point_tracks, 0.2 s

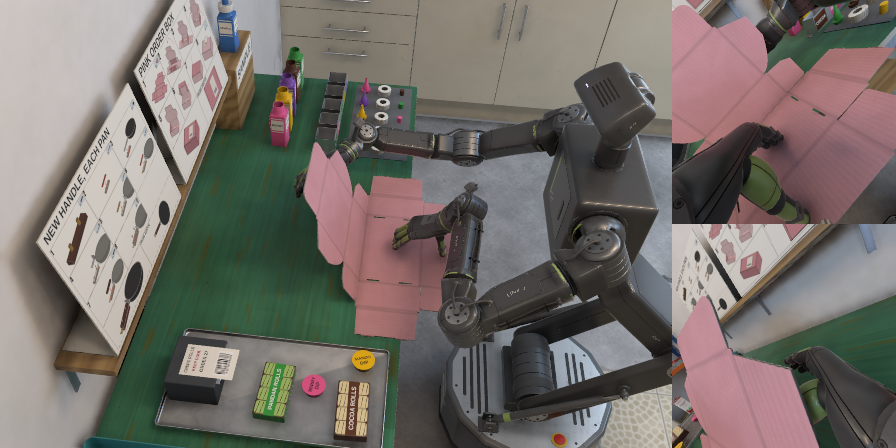R -40 -86 1835, -8 89 -46, -100 -8 1, 96, tips 18 -9 124, 21 106 124, 4 106 125, -13 107 122, -28 104 102. L 221 59 1815, -2 69 72, 93 28 -25, 96, tips 15 12 123, 21 -106 124, 4 -106 126, -13 -107 122, -28 -104 102. Base. Camera 2160, 2 -69 -72
0: (323.4, 152.0, 1.890)
1: (341.6, 192.0, 1.835)
2: (297.7, 188.5, 1.836)
3: (0.018, -0.009, 0.124)
4: (0.021, 0.106, 0.124)
5: (0.004, 0.106, 0.125)
6: (-0.013, 0.107, 0.122)
7: (-0.028, 0.104, 0.102)
10: (424.8, 213.2, 1.729)
11: (441.2, 252.1, 1.801)
12: (398.7, 239.1, 1.830)
13: (0.015, 0.012, 0.123)
14: (0.021, -0.106, 0.124)
15: (0.004, -0.106, 0.126)
16: (-0.013, -0.107, 0.122)
17: (-0.028, -0.104, 0.102)
base: (0.000, 0.000, 0.000)

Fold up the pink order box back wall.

0: (332.8, 151.6, 1.875)
1: (353.0, 192.9, 1.829)
2: (309.0, 189.5, 1.820)
3: (0.019, -0.015, 0.122)
4: (0.021, 0.105, 0.124)
10: (422.8, 216.3, 1.737)
11: (441.6, 254.8, 1.806)
12: (399.0, 243.4, 1.839)
13: (0.016, 0.011, 0.123)
15: (0.004, -0.106, 0.127)
